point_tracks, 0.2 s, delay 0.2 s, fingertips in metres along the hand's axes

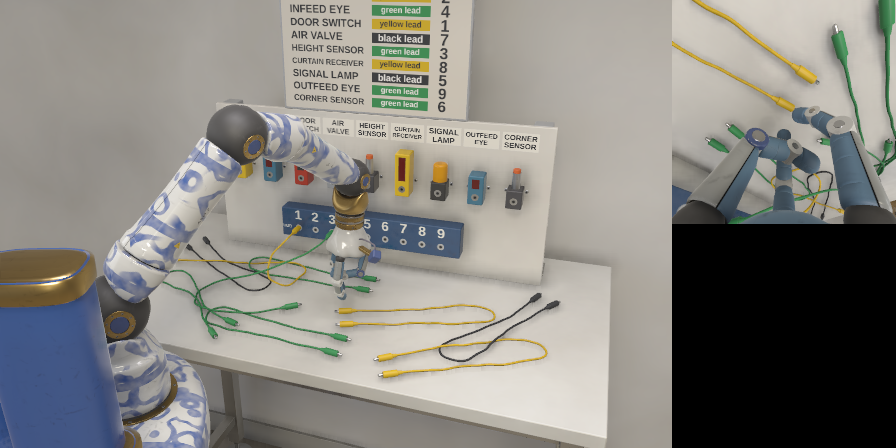R 23 138 1450, -3 92 40, -100 0 -7, 28, tips 0 28 102, 17 10 147, -17 9 146. Base. Camera 781, -2 -91 -41
0: (347.9, 236.7, 1.401)
1: (357.1, 288.1, 1.451)
2: (334.4, 288.2, 1.448)
3 thumb: (0.000, 0.028, 0.102)
4 index: (0.017, 0.010, 0.147)
5 middle: (-0.017, 0.009, 0.146)
base: (0.000, 0.000, 0.000)

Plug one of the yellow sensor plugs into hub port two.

0: (353.9, 243.8, 1.407)
1: (362.8, 294.9, 1.457)
2: (340.2, 294.8, 1.454)
5 middle: (-0.016, 0.009, 0.146)
